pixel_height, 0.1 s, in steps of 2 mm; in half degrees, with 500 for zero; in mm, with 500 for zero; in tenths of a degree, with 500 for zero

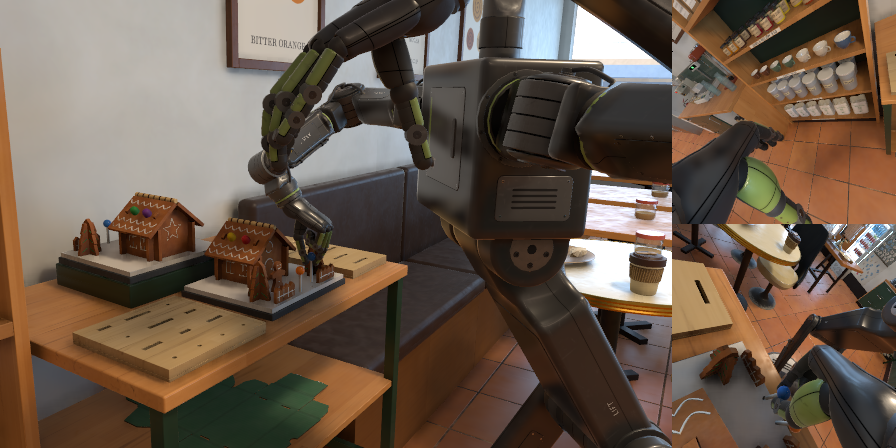R -44 352 1197, -7 100 0, 100 7 -2, 0, tips 16 35 124, 16 56 125, 7 45 63, -10 42 57, -22 41 52. L 14 49 466, 0 100 0, 99 0 13, 96, tips 15 12 123, 21 -106 124, 4 -106 125, -13 -107 122, -28 -104 102. Base. Camera 1236, 1 22 97, 100 -2 0

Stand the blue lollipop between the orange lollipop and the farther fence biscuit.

R310261439501500502499t501506498i501494498m500500500r500500500l501499500 L351153594 B500500500
